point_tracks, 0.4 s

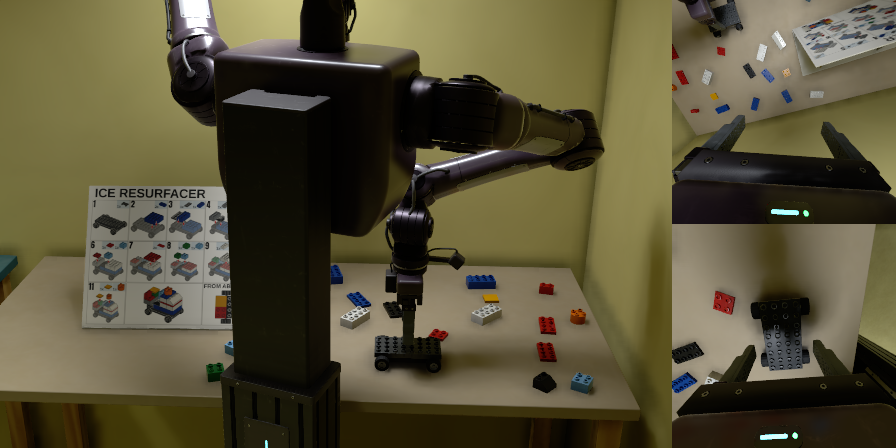R 138 196 1639, 0 93 36, -6 36 -93, 82. L -7 -247 1805, 0 93 36, -92 -14 36, 110. Base. Camera 852, 0 -93 -36
0: (408.9, 268.4, 1.595)
1: (406.3, 313.2, 1.686)
2: (407.2, 338.5, 1.591)
10: (331.6, 48.6, 1.762)
11: (303.6, 102.9, 1.828)
12: (360.2, 108.8, 1.781)
base: (0.000, 0.000, 0.000)

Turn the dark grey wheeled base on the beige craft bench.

0: (409.1, 276.4, 1.602)
1: (406.6, 320.6, 1.693)
2: (407.5, 346.3, 1.598)
10: (331.4, 48.5, 1.761)
11: (303.3, 102.8, 1.828)
12: (360.0, 108.7, 1.780)
